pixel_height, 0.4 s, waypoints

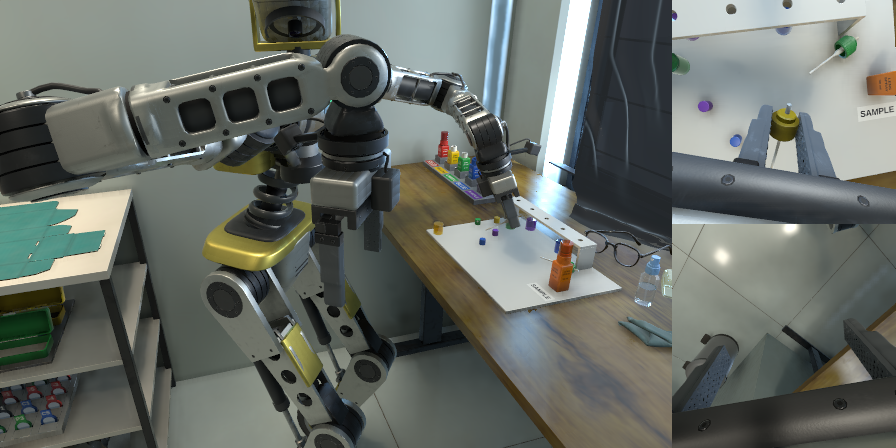R 12 282 471, 0 100 0, 38 0 92, 110. L 368 471 963, 37 93 -4, -10 -1 -100, 24. Base. Camera 569, -2 44 90, 100 3 0

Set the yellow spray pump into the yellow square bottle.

R354264287 L497187123500481474478 B500500500
